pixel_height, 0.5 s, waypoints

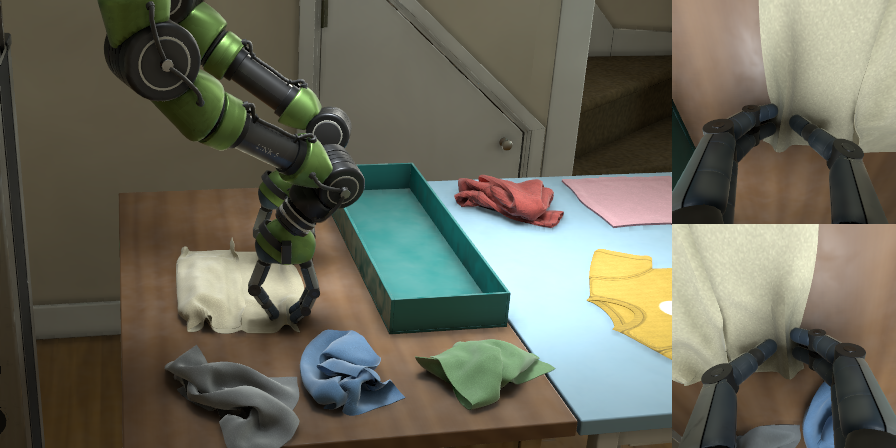R -53 771 1451, 0 100 0, 100 0 8, 15, tips 0 -16 145, 12 15 146, -12 16 146. L -63 771 1663, 0 100 0, -100 0 -8, 13, tips 0 15 146, 12 -15 146, -12 -15 146. Base. Camera 788, 1 39 92, 100 -4 0

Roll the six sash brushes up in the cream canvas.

R278311015500499499485t500509501i500492501m500493501 L279252017499500499487t500491500i500507500m500507500 B500500500
